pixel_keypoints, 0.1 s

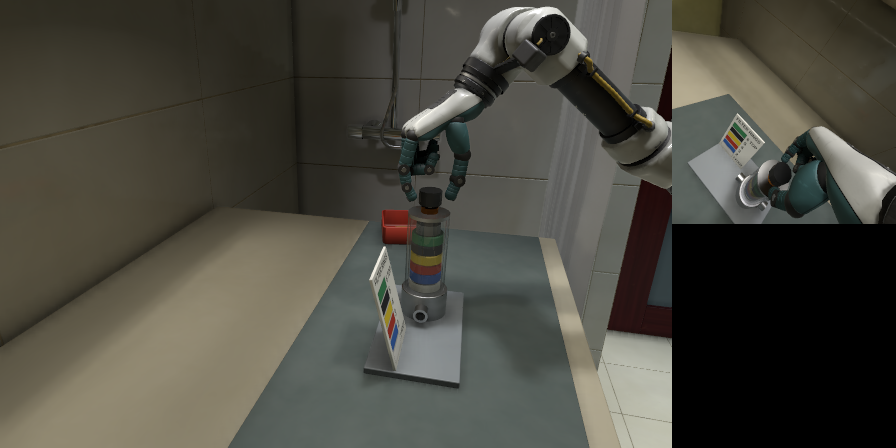R 130 -45 671, 2 97 26, -100 3 -3, 23, tips 15 20 124, 15 74 125, 7 43 73, -10 40 63, -21 39 58. Base. Camera 410, -1 -93 -37

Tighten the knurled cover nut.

R591315499607445516580453485t500500500i500500500m499501501r500500502l500500501 B500500500
